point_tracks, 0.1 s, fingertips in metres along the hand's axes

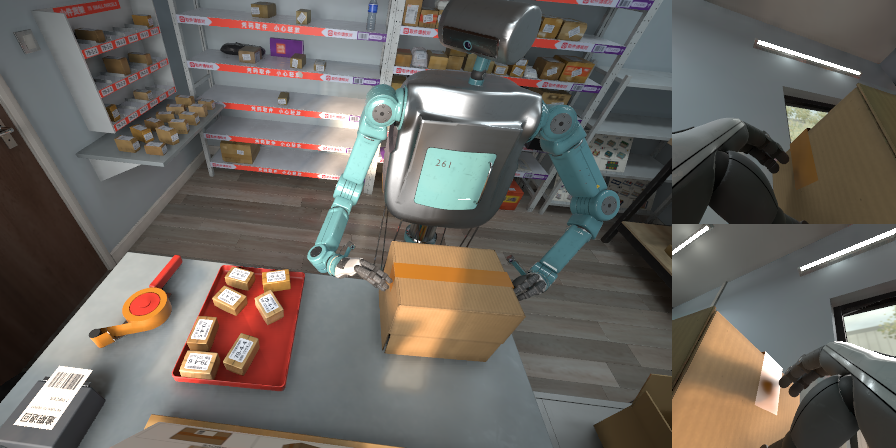R 124 157 800, 83 52 -21, -1 -36 -93, 70, tips 15 4 124, 22 89 125, 4 89 125. L 449 185 801, -90 38 -22, -8 35 93, 70, tips 15 -4 124, 21 -89 126, 4 -89 125. Base. Camera 797, 6 -75 -66
0: (344.3, 258.1, 0.826)
1: (380.6, 286.1, 0.842)
2: (385.1, 280.1, 0.759)
3 thumb: (0.015, 0.004, 0.124)
4 index: (0.022, 0.089, 0.125)
5 middle: (0.004, 0.089, 0.125)
10: (541.8, 274.8, 0.827)
11: (497.3, 296.3, 0.843)
12: (518.2, 291.5, 0.759)
13 thumb: (0.015, -0.004, 0.124)
14 index: (0.021, -0.089, 0.126)
15 middle: (0.004, -0.089, 0.125)
base: (0.000, 0.000, 0.000)

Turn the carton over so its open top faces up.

0: (348.0, 258.5, 0.826)
1: (384.3, 286.5, 0.842)
2: (389.1, 280.5, 0.759)
3 thumb: (0.015, 0.005, 0.124)
4 index: (0.021, 0.089, 0.125)
10: (538.0, 274.4, 0.828)
11: (493.6, 295.9, 0.844)
12: (514.1, 291.1, 0.759)
13 thumb: (0.016, -0.004, 0.124)
